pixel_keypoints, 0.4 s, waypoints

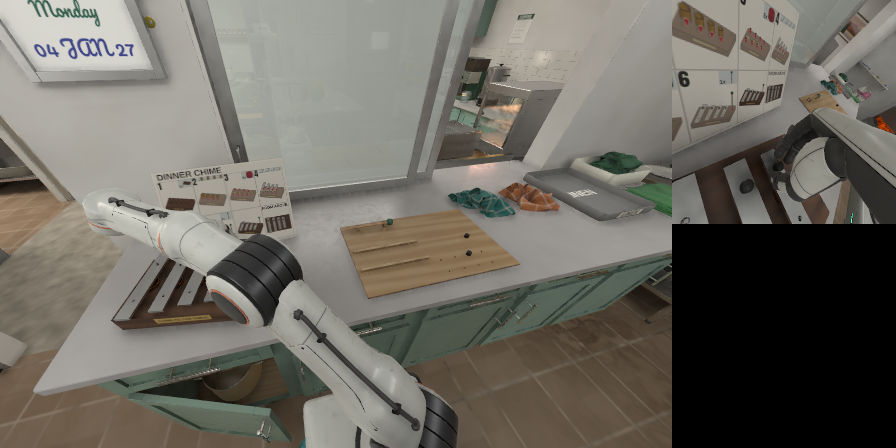R -365 111 712, 6 79 61, 78 -42 46, 23, tips 21 44 177, 34 88 178, 9 89 178, -14 56 91, -31 56 83. Base. Camera 1563, 0 -77 -64

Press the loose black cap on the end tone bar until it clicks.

R368504490375554487393543494t500500500i500500500m500500500r500501503l501500501 B500500500
